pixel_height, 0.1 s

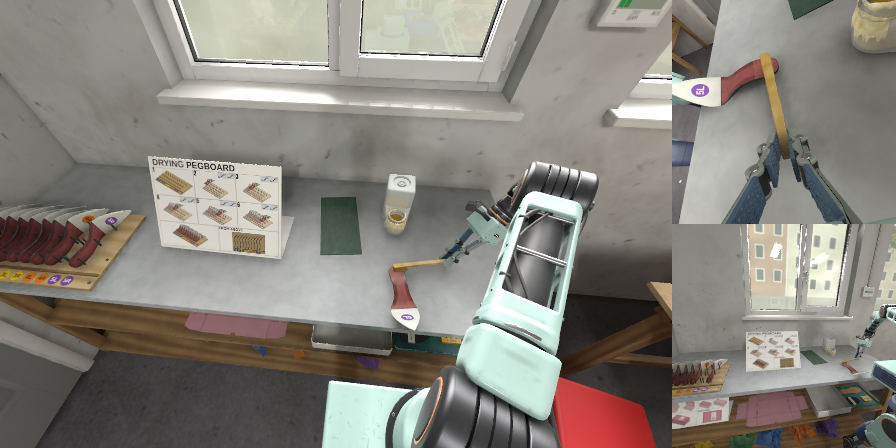R 350 719 484, -57 79 -23, -8 22 97, 13. Base. Head 6 49. Camera 762, 0 75 66, 100 0 0

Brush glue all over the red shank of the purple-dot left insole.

R446255040501500500496 B500500500 E499500
